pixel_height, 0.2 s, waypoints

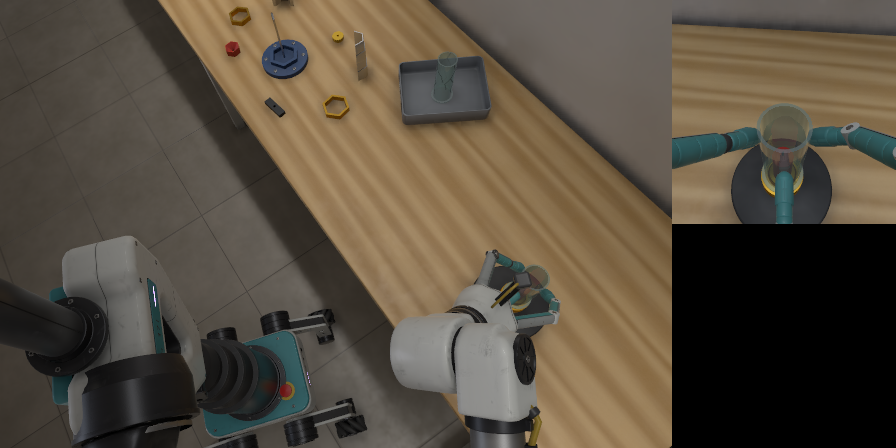R 220 726 185, 58 70 42, 25 34 -91, 40, tips 0 -28 199, 24 15 199, -19 11 198. Base. Camera 881, -10 92 38, 99 11 0

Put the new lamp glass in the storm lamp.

R523287150500500500485t500506499i493491497m499500500 B500500500
